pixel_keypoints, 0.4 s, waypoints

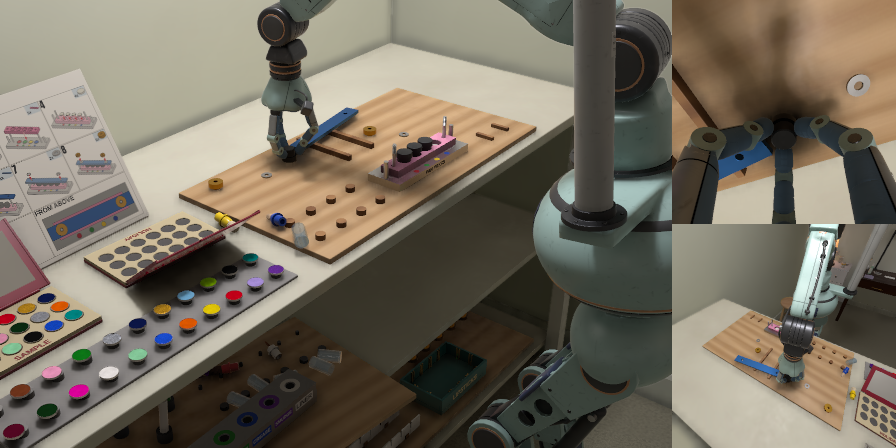R -93 -150 1753, 1 87 50, -100 -1 4, 23, tips 0 -20 147, 17 10 147, -17 10 147. Base. Camera 779, -1 -87 -50

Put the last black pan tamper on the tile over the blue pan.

R450299500458385500446385500t500505499i493496498m506496498
